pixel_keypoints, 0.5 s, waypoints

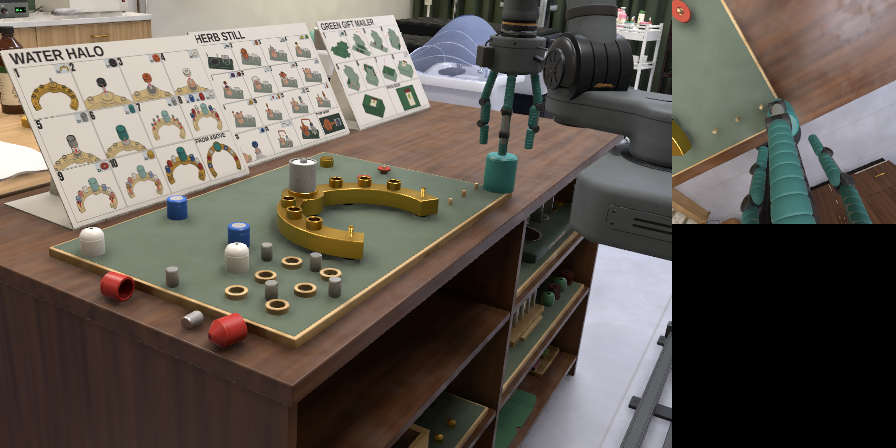R 322 -153 1364, -4 94 34, 30 -31 90, 83. Base. Camera 426, 4 -94 -35

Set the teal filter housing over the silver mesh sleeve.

R670321511660422512665403511 B500500500
